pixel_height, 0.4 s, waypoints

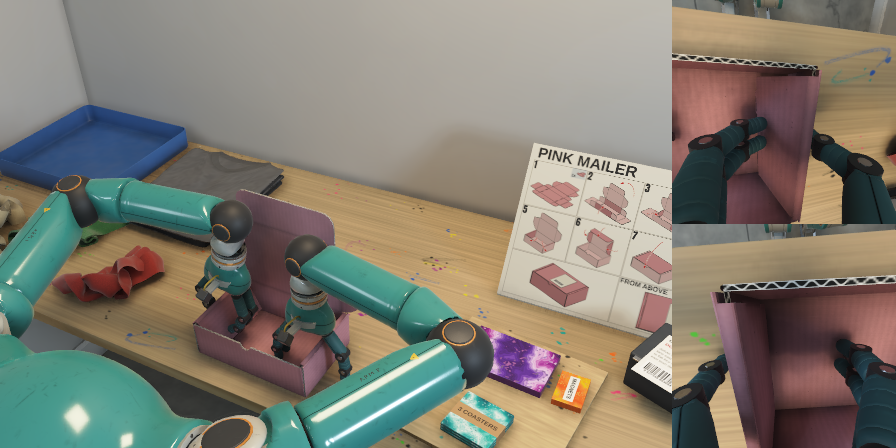R -80 938 926, -2 100 1, -86 -3 50, 113, tips 0 -65 145, 12 64 147, -12 64 147. L -245 910 1024, -19 98 11, -84 -22 49, 38, tips 0 28 145, 12 -26 147, -12 -27 147. Base. Camera 954, -2 57 82, 100 4 0

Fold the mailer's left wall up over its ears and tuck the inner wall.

R312365005498500497499t500500500i500500501m500499501 L224315041501500502501t500500500i500500500m500500500
